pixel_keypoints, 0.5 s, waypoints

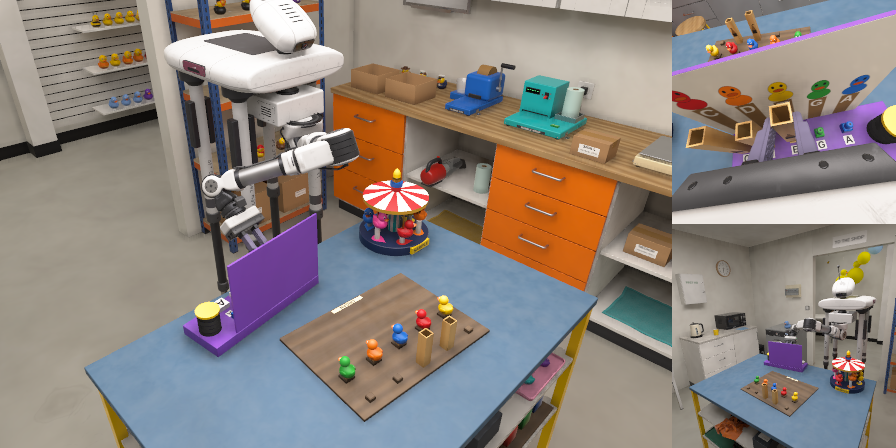R -202 75 1449, 59 81 -7, -63 40 -66, 25. Base. Camera 1846, 0 -86 -52

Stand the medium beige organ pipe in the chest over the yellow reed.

R402500510432548508422556512 B500500500
